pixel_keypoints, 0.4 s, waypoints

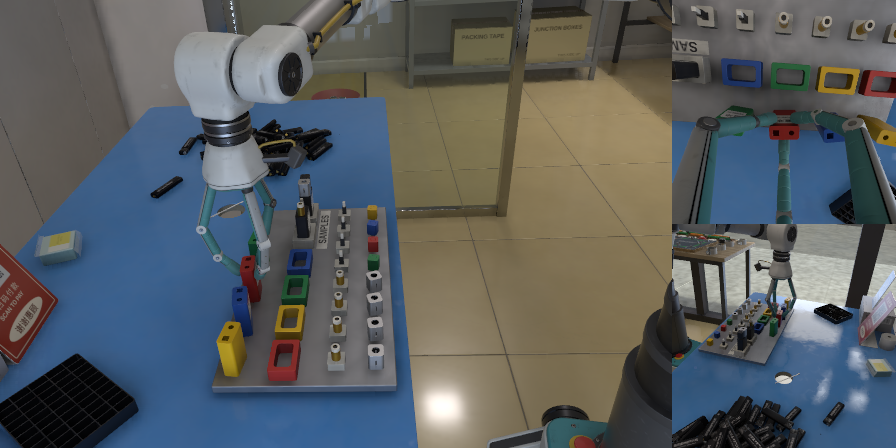R -121 62 794, 6 84 54, -47 50 -73, 23, tips 0 -17 199, 14 8 199, -18 10 200. Base. Camera 538, -6 -84 -54

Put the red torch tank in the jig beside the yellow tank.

R401410440421519439409535451t500502500i497502500m507495498 B500500500
